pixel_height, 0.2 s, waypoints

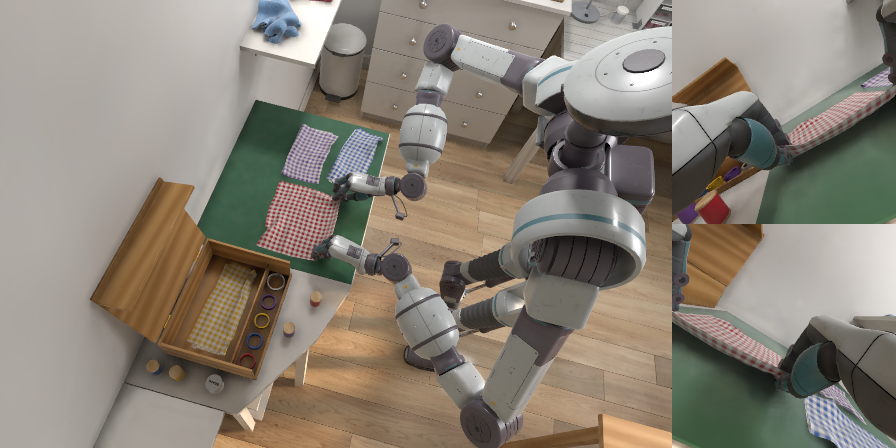R 122 1295 830, -59 80 11, -78 -60 17, 0, tips 21 48 154, 30 63 155, 6 61 155. L 66 1292 615, -58 79 19, 76 61 -23, 0, tips 21 -50 155, 30 -67 156, 6 -62 155. Base. Camera 1328, 8 87 49, 100 -9 0

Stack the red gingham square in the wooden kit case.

R338195031500500500500t501512496i499492497m500498499 L320253034500500500500t501486496i499509497m500504498 B500500500
